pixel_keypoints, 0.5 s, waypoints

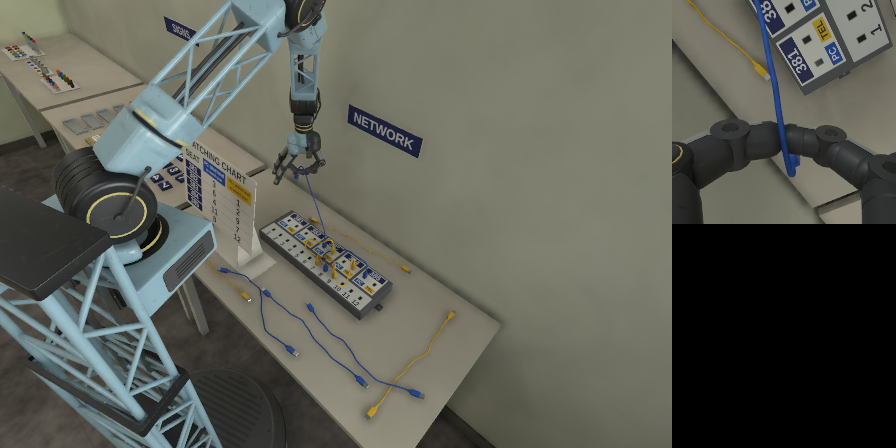R -115 -182 1330, -6 72 69, -98 10 -18, 0, tips 0 -12 158, 30 100 174, 0 6 161, -30 100 174. Base. Camera 1050, 6 -72 -69

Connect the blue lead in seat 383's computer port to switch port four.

R463382512467424512459425510t500504498i500500500m500494496r500500499 B500500500
